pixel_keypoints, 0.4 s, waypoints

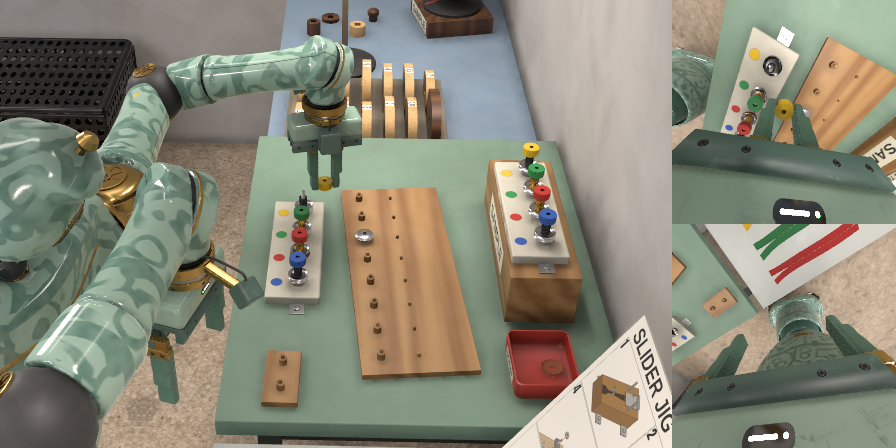R -161 147 1095, -1 79 61, -32 57 -75, 110. L -19 -72 1585, -1 80 61, 97 -14 19, 24. Base. Camera 1014, 1 -79 -61

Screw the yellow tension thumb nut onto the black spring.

R348571500380636500331753500 L483335503493428501474431504 B500500500
